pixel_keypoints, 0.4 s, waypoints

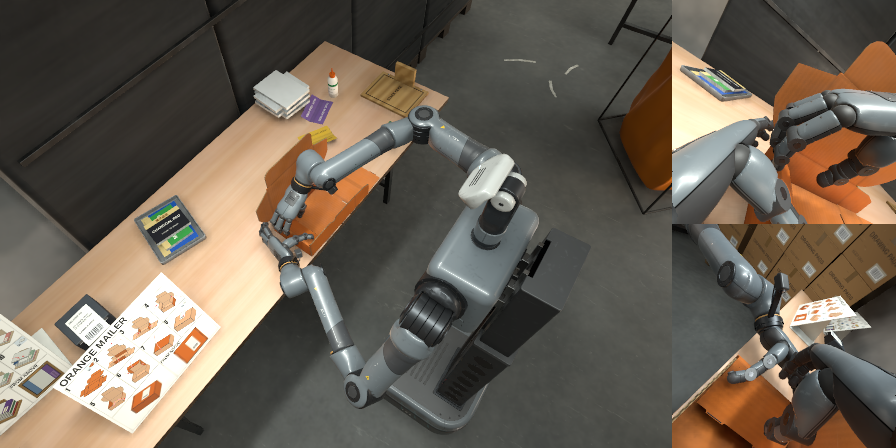R -138 -5 1442, -8 45 89, -61 68 -40, 56, tips 17 11 123, 27 83 125, 6 83 124, -16 83 121. L -152 11 1473, 35 -63 69, 93 29 -22, 96, tips 17 34 108, 31 -127 109, 6 -128 111, -20 -128 107. Base. Camera 2237, -4 -51 -86

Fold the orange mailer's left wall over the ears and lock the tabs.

R454480522463493519449515525t500501500i500500500m500499500r500499500 L436542506468513507437497505t487496499i500501501m500500500r500501500 B500500500
